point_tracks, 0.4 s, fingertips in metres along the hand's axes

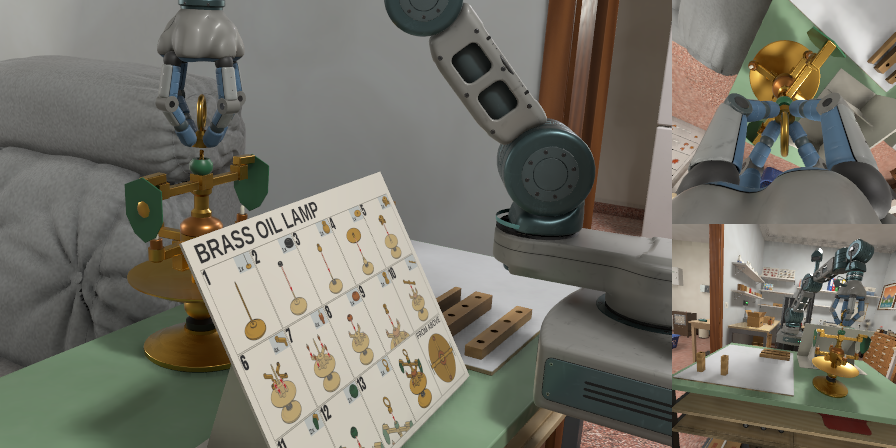R -179 -121 1131, -5 96 26, 73 21 -65, 22, tips 0 -21 156, 23 0 157, 0 20 157, -19 0 157. Base. Camera 498, 4 -96 -26
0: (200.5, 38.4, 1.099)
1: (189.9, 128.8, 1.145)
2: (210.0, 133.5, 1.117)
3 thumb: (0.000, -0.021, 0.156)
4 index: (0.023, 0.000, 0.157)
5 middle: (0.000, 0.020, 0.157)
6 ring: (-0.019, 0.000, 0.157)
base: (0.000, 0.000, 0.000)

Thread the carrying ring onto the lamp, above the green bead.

0: (200.8, 46.0, 1.101)
1: (193.4, 136.8, 1.142)
2: (206.5, 139.9, 1.124)
3 thumb: (0.000, -0.010, 0.151)
4 index: (0.001, 0.000, 0.145)
5 middle: (0.002, 0.000, 0.146)
6 ring: (0.001, 0.000, 0.147)
